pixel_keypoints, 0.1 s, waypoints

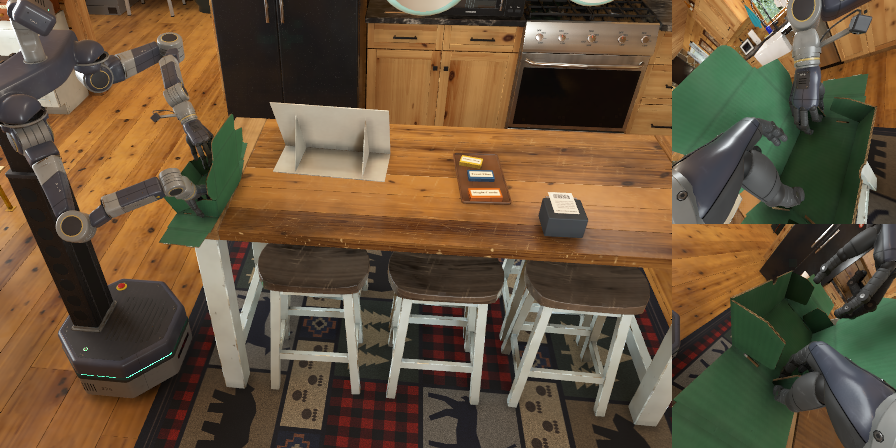R -448 -38 1909, 20 76 62, 12 -64 76, 20, tips 17 40 124, 19 52 119, 4 98 126, -15 97 122, -27 98 106. L -465 -218 1966, 10 82 56, -62 -39 68, 73, tips 15 -3 124, 23 -91 126, 7 -91 126, -10 -40 66, -21 -39 60. Base. Camera 1170, -2 -78 -62

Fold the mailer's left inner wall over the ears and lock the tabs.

R354441502366487505369480499t509517493i501486493r500500500l500501500 L345357496348398496359410496t499502499i501499501m500500500r500500500l500500499 B500500500
